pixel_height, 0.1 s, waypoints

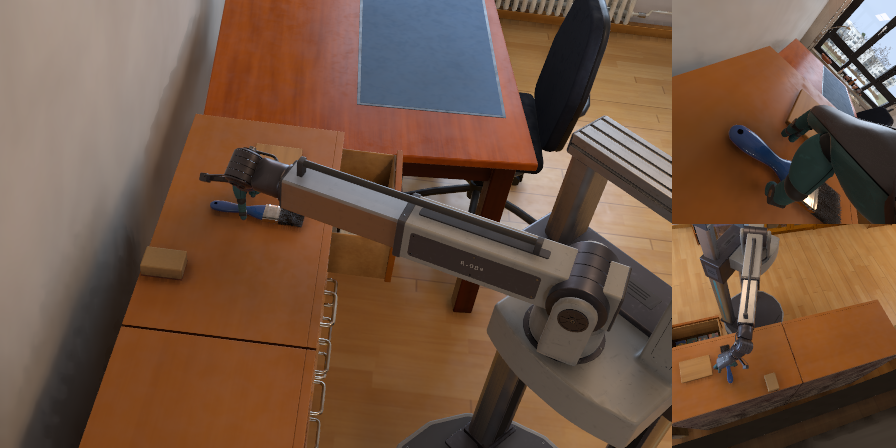R -101 1334 1422, -1 100 0, 8 0 100, 69, tips 10 6 122, 21 89 123, 4 90 123, -8 29 71, -17 31 62. Camera 1360, 6 70 71, 100 -9 0

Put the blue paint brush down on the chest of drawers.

R244184080500500500499t500499500i500500500m500500500r500500499l501500501
